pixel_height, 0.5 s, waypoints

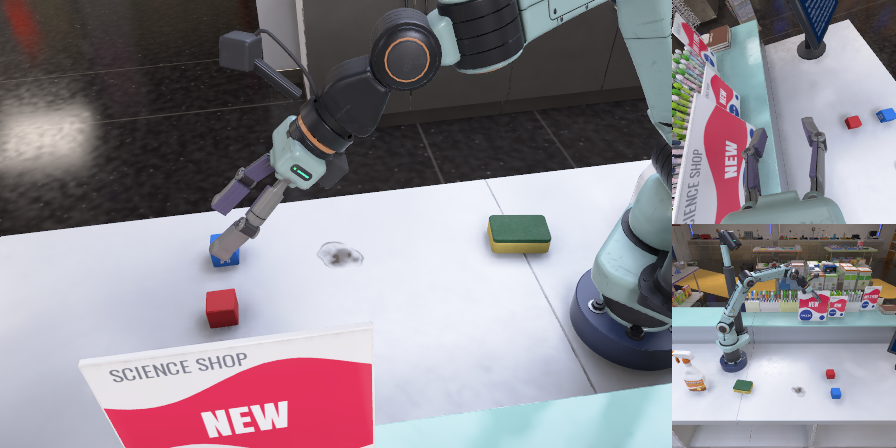R -107 326 381, -73 68 -9, -12 0 99, 46. Camera 721, -3 66 75, 100 5 0

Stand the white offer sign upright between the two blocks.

R272298438499500509500
